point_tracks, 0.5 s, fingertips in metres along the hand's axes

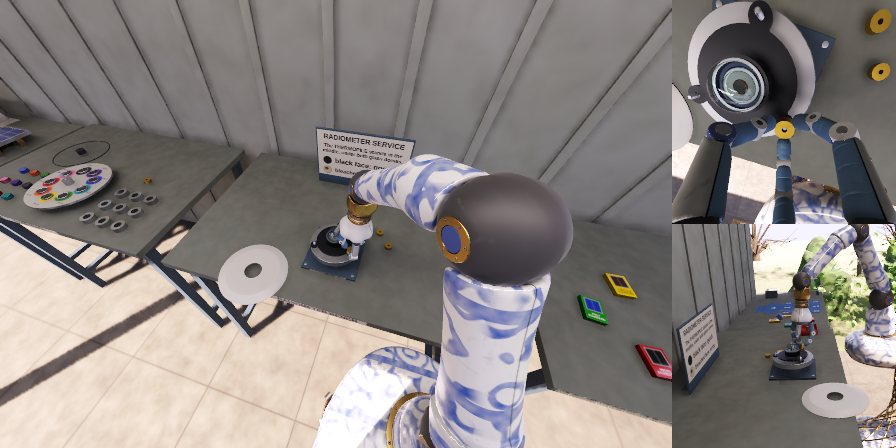R 45 72 714, -8 60 79, 88 42 -23, 24, tips 0 -19 146, 18 9 146, -18 10 146. Base. Head 17 48. Camera 672, 0 -67 -74
0: (356.1, 222.7, 0.618)
1: (343.6, 243.7, 0.719)
2: (356.7, 250.2, 0.708)
3 thumb: (0.000, -0.019, 0.146)
4 index: (0.018, 0.009, 0.146)
5 middle: (-0.018, 0.010, 0.146)
base: (0.000, 0.000, 0.000)
head: (0.289, 0.839)

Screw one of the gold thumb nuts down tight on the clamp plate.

0: (355.7, 222.1, 0.617)
1: (344.3, 250.0, 0.703)
2: (355.6, 242.7, 0.721)
3 thumb: (0.000, -0.020, 0.146)
5 middle: (-0.017, 0.010, 0.145)
head: (0.287, 0.839)
